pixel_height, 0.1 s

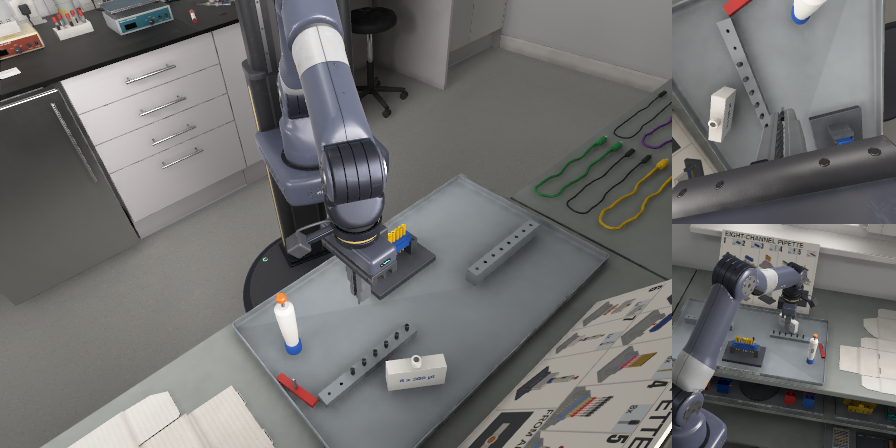R -6 545 439, 0 100 0, -63 0 78, 6. Base. Camera 669, -5 68 73, 100 8 0

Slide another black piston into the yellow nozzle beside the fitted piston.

R369259137501500500494
